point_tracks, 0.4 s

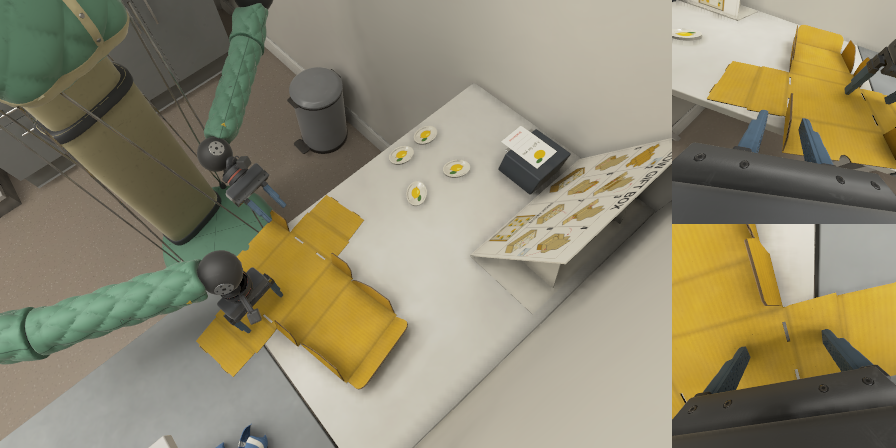R -178 208 964, 25 53 81, -65 71 -27, 101. L -161 -34 1048, 71 69 12, -65 71 -27, 44. Base. Camera 967, -10 -42 -90
0: (239.1, 289.1, 0.867)
1: (278.4, 290.0, 0.981)
2: (243.3, 328.7, 0.948)
10: (239.7, 177.7, 1.033)
11: (265.1, 218.8, 1.039)
12: (282.0, 201.4, 1.056)
base: (0.000, 0.000, 0.000)

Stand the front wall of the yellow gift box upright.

0: (240.0, 294.6, 0.876)
1: (278.7, 294.4, 0.990)
2: (244.9, 333.6, 0.957)
10: (239.7, 184.3, 1.031)
11: (271.8, 218.7, 1.043)
12: (277.0, 213.1, 1.049)
